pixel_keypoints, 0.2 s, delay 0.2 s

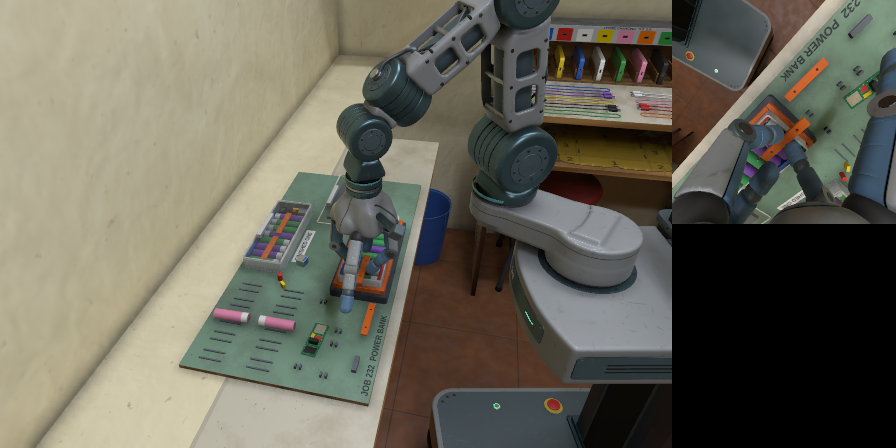R 49 73 927, 3 81 59, -96 -13 23, 8, tips 0 -13 157, 126 0 136, 0 14 157, -20 0 125. Base. Camera 686, -3 -81 -59

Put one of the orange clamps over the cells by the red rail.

R527464543533545542522542540t500503499i500500500m500495498r500500500 B500500500
